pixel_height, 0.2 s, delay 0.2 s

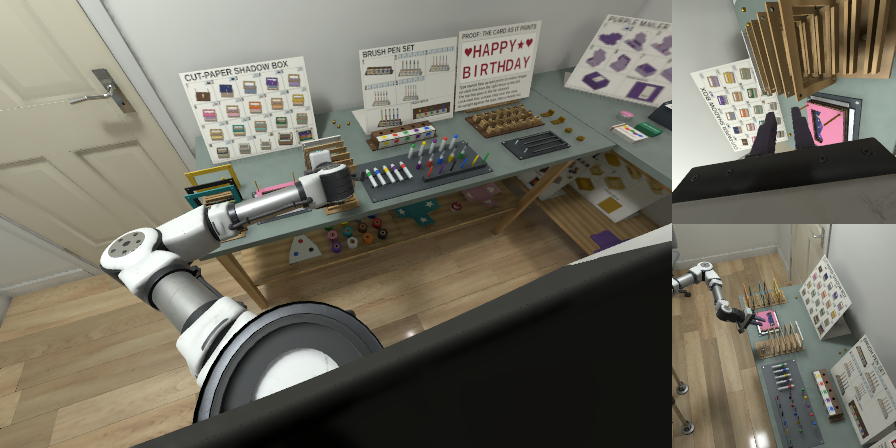R -57 488 527, -25 56 79, 19 83 -53, 22. Base. Camera 642, 0 82 57, 100 0 0

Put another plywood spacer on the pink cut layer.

R336176108556500519500 B500500500
